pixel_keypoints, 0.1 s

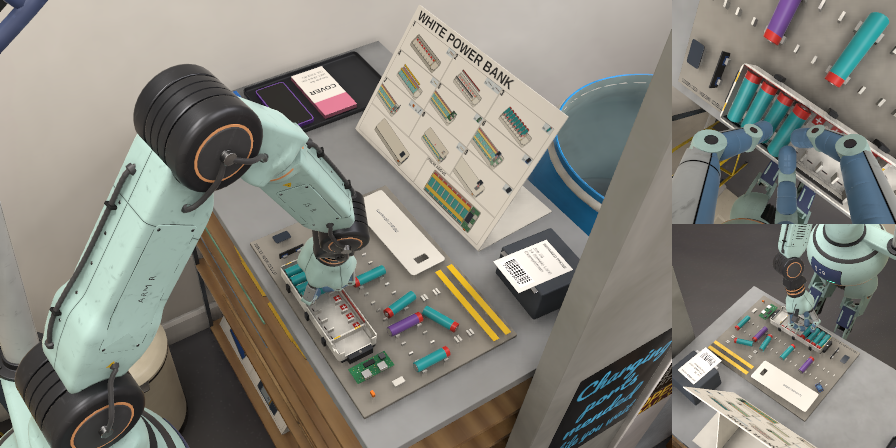R -30 105 1259, -16 43 89, 49 82 -31, 18, tips 0 -21 146, 10 10 143, -10 10 143. Base. Camera 1062, 0 -67 -74

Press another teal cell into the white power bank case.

R484525509474564506486594500t500500500i506501503m494501503 B500500500
